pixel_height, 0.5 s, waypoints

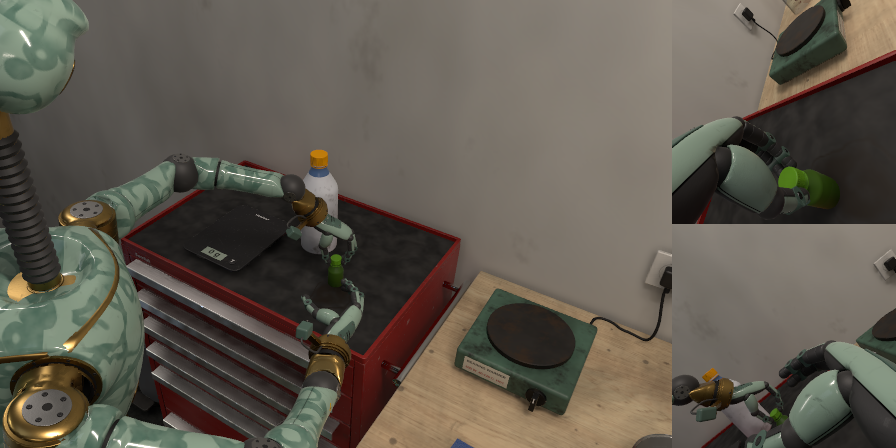R -4 689 764, -46 3 89, 89 -2 46, 62, tips 13 2 104, 18 76 105, 4 76 105. L 16 798 990, -3 100 3, -99 -3 -12, 19, tips 12 -22 105, 17 -53 105, 4 -53 105. Camera 867, 1 58 81, 100 -2 0

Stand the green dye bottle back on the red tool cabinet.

R326291177500500500501t500500500i500500500m500501500 L336252087500500500540t500520500i500477501m500477500
